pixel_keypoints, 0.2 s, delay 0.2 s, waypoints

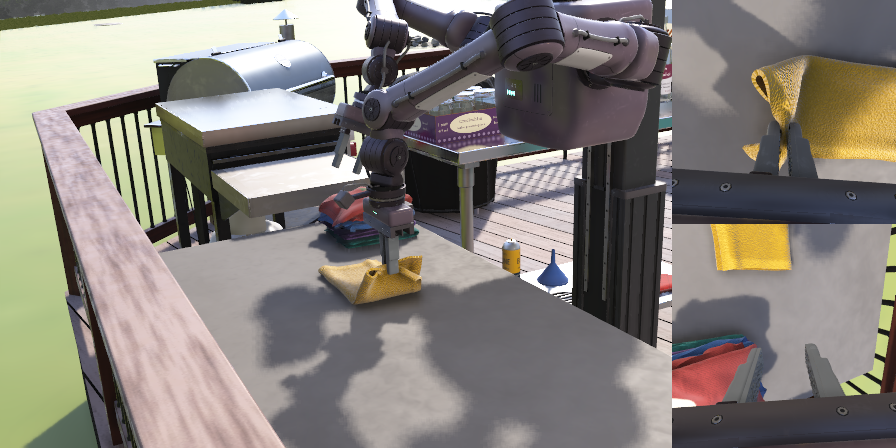R 24 -125 1636, -32 94 13, -86 -24 -45, 40. L 99 76 1406, 7 95 31, -39 -26 88, 7. Base. Camera 1375, -7 -95 -30

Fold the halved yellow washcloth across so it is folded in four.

R527331504521417503497405504 L548464504549555502554561505 B501420500
